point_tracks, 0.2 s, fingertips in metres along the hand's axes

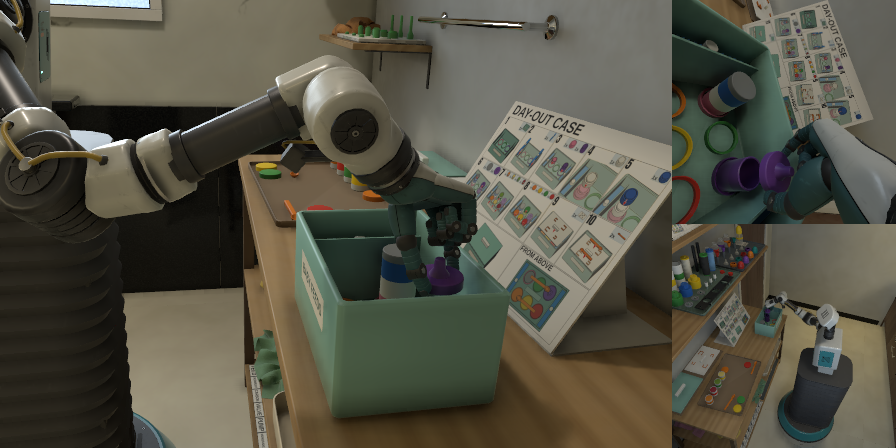R 117 53 668, 27 95 17, 63 -31 71, 32, tips 16 14 124, 15 76 125, 7 45 63, -10 43 56, -22 42 51. Base. Camera 1186, 4 -94 -34
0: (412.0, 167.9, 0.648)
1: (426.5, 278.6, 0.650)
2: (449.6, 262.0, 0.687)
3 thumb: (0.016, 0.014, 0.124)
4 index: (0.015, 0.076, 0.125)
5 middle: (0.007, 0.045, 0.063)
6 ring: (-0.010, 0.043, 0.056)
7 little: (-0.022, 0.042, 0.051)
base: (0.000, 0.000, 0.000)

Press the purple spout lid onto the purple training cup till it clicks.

0: (404.8, 197.9, 0.653)
1: (426.0, 303.2, 0.665)
2: (442.3, 289.1, 0.690)
3 thumb: (0.017, 0.031, 0.122)
4 index: (0.017, 0.059, 0.122)
7 little: (-0.021, 0.042, 0.051)
